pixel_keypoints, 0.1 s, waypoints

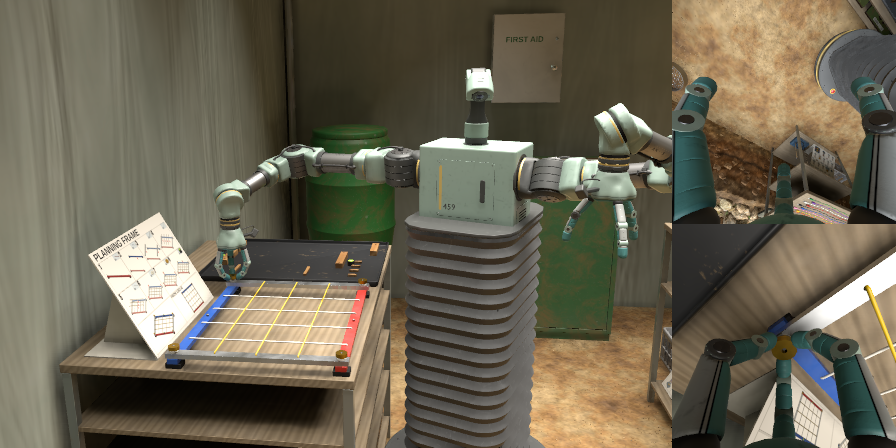R -315 155 2117, 2 97 26, 25 25 -94, 20, tips 0 -17 145, 16 8 145, -17 9 145. L 568 34 1453, 2 97 26, -86 -11 49, 142, tips 0 82 147, 71 -41 147, -71 -41 147. Base. Camera 743, -2 -97 -26

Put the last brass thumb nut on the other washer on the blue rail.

R395518499399572496396576502t499516492i478489487m524486484 L773439500729516500810530500 B500500500
